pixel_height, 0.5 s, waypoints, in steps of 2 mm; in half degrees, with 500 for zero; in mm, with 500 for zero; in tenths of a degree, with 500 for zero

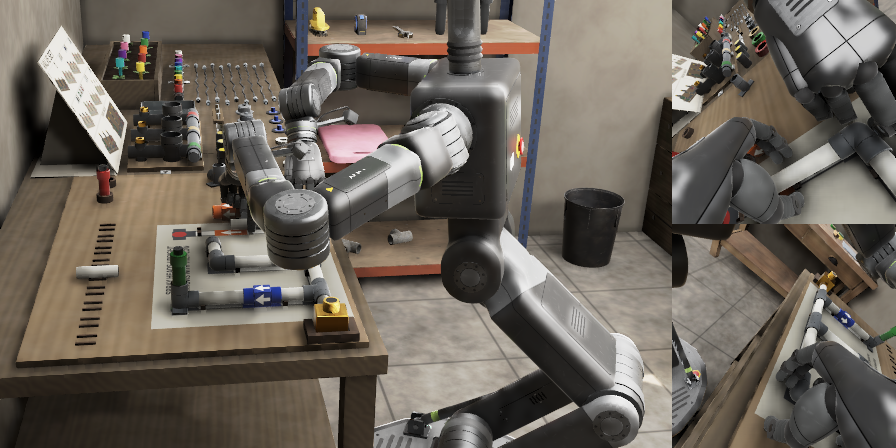R -30 674 1684, 0 100 0, 15 0 -99, 42, tips 15 18 124, 24 75 125, 6 75 125, -10 40 66, -21 39 60. L -150 677 1639, 1 100 0, 18 0 -98, 42, tips 15 -18 124, 24 -75 125, 6 -75 125, -10 -41 65, -21 -39 58. Base. Camera 1571, 1 38 92, 100 -2 0

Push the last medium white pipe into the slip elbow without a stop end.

R311211449500500500501t500500500i500500500m500499500r500500500l500500499 L247212456500500500501t500500500i500500500m500500500r500500501l501501501 B500500500
